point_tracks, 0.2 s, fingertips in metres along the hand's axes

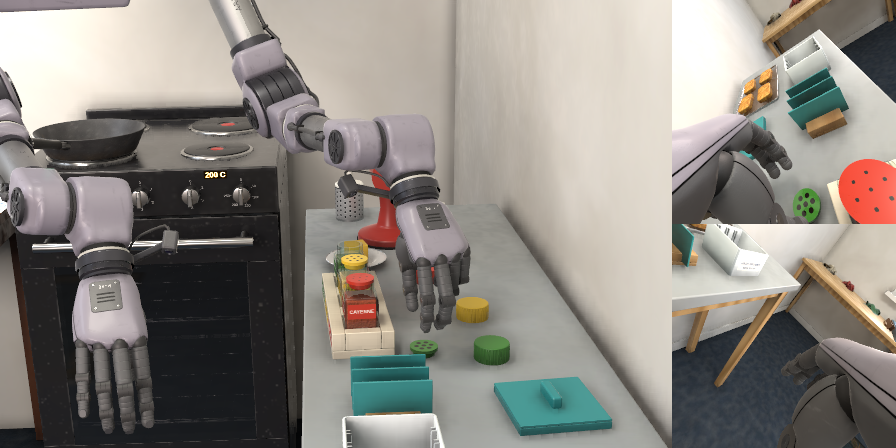R -232 195 1051, 2 96 30, 28 28 -92, 96, tips 15 -12 123, 26 105 124, 5 106 125, -16 106 122, -40 102 103. L 109 110 1164, 2 95 30, -31 -28 91, 48, tips 15 -15 124, 23 -78 126, 5 -78 125, -11 -40 66, -27 -38 59. Base. Camera 1352, -2 -95 -30
0: (122.5, 296.0, 1.016)
1: (128.2, 372.1, 1.104)
2: (136.5, 417.5, 0.998)
3 thumb: (0.015, -0.012, 0.123)
4 index: (0.026, 0.105, 0.124)
5 middle: (0.005, 0.106, 0.125)
6 ring: (-0.016, 0.106, 0.122)
7 little: (-0.040, 0.102, 0.103)
10: (421.5, 219.4, 1.128)
11: (410.7, 300.4, 1.195)
12: (431.8, 319.9, 1.133)
13 thumb: (0.015, -0.015, 0.124)
14 index: (0.023, -0.078, 0.126)
15 middle: (0.005, -0.078, 0.125)
16 ring: (-0.011, -0.040, 0.066)
17 little: (-0.027, -0.038, 0.059)
base: (0.000, 0.000, 0.000)

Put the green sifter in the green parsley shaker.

0: (122.3, 296.3, 1.015)
1: (128.1, 372.4, 1.104)
2: (136.5, 417.9, 0.998)
10: (421.1, 220.0, 1.128)
11: (410.4, 301.0, 1.195)
12: (431.7, 320.5, 1.133)
15 middle: (0.005, -0.079, 0.125)
16 ring: (-0.012, -0.040, 0.065)
